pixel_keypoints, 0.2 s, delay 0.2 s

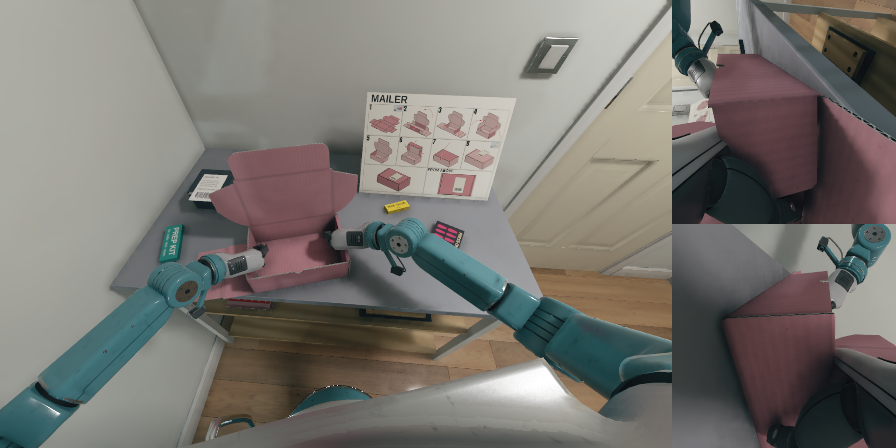R 10 37 681, -18 -6 98, -98 5 -17, 4, tips 12 39 122, 21 57 124, 4 59 124. L -220 80 655, -15 -15 98, -98 17 -13, 0, tips 13 -39 124, 21 -50 125, 3 -51 123. Base. Camera 582, 0 -62 -78

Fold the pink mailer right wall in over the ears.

R511537532505525525499525528t504515494i500491496m501496498 L409568519415547515422545515t508464480i498525486m502510495 B500500500
